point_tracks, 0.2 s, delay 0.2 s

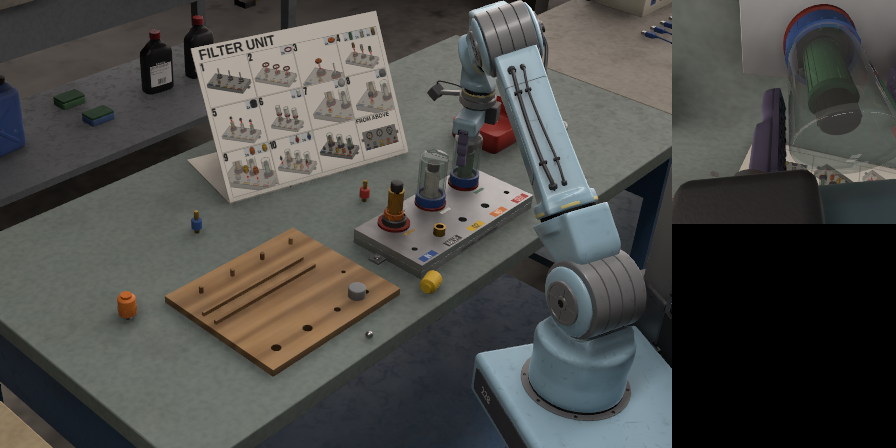R 265 -155 2022, -3 83 55, -40 49 -77, 62. Base. Camera 1918, 4 -84 -55
0: (478.0, 87.5, 1.956)
1: (477.5, 134.3, 2.053)
2: (464.7, 152.7, 1.990)
base: (0.000, 0.000, 0.000)

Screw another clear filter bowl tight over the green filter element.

0: (465.3, 86.8, 1.955)
1: (447.3, 133.5, 2.051)
2: (470.3, 152.4, 1.990)
